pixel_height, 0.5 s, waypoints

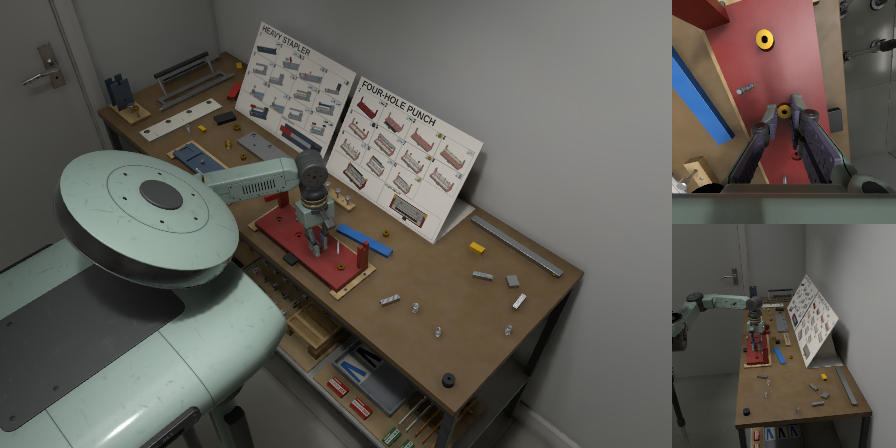R -43 1156 1008, 6 99 -9, -87 0 -50, 15. Base. Camera 1201, 0 73 68, 100 0 0

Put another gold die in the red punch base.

R318244046500500500512 B500500500
